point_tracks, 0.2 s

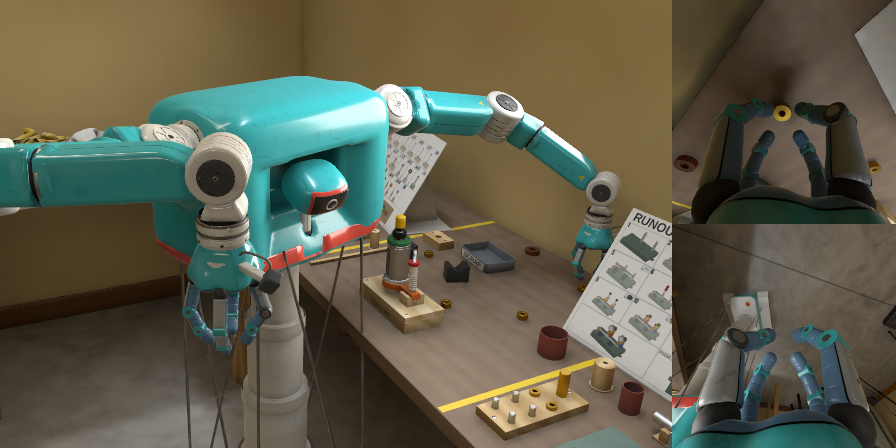R -132 135 850, -2 92 38, -100 -2 1, 28, tips 0 -21 123, 21 0 123, 0 21 123, -21 0 123. L 603 118 1655, -2 93 38, 47 34 -81, 36, tips 0 25 123, 24 0 123, 0 -25 123, -24 0 123. Base. Camera 771, 3 -93 -38
0: (222.7, 244.3, 0.804)
1: (246.8, 334.3, 0.849)
2: (207.2, 333.2, 0.850)
3: (0.000, -0.021, 0.123)
4: (0.021, 0.000, 0.123)
5: (0.000, 0.021, 0.123)
6: (-0.021, 0.000, 0.123)
10: (596.1, 226.0, 1.610)
11: (597.1, 277.3, 1.632)
12: (579.0, 267.9, 1.678)
13: (0.000, 0.025, 0.123)
14: (0.024, 0.000, 0.123)
15: (0.000, -0.025, 0.123)
16: (-0.024, 0.000, 0.123)
base: (0.000, 0.000, 0.000)

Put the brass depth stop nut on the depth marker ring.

0: (222.9, 244.5, 0.804)
1: (246.9, 334.4, 0.849)
2: (207.4, 333.4, 0.850)
6: (-0.021, 0.000, 0.124)
10: (596.4, 226.0, 1.610)
11: (597.3, 277.4, 1.632)
12: (579.2, 268.0, 1.678)
15: (0.000, -0.025, 0.122)
